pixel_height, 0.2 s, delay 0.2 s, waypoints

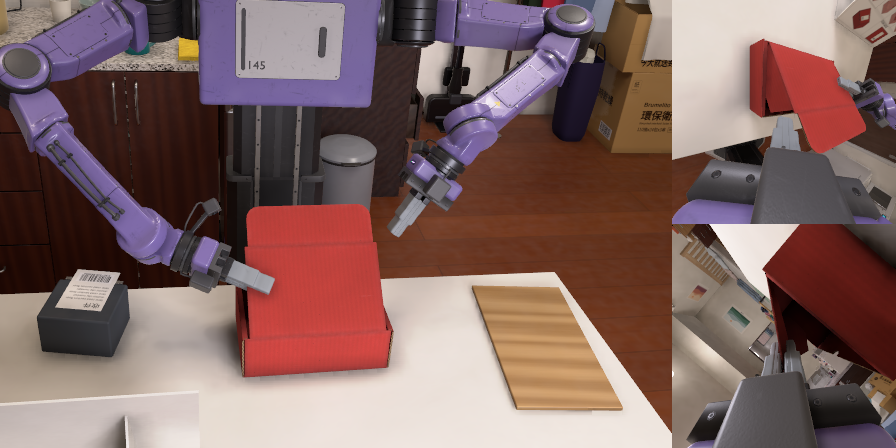R -65 739 1038, 94 31 -13, -17 77 62, 9. L 153 674 1143, -53 80 -28, -82 -57 -5, 0. Base. Camera 873, 4 51 86, 100 -7 0

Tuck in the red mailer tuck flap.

R263286132501501499497 L348208234477496483500 B500500500
